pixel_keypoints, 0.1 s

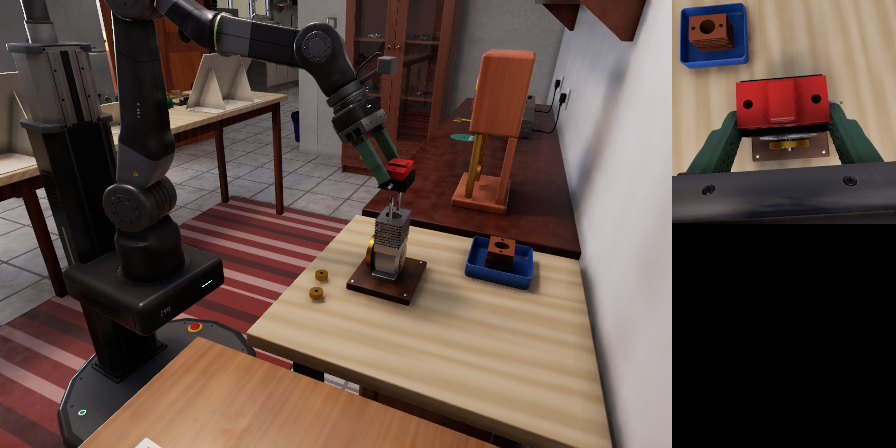R 91 -95 705, 51 84 16, -40 40 -83, 69. Base. Camera 448, 2 -89 -45

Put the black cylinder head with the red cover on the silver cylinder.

R516332505558414499544434512 B500500500
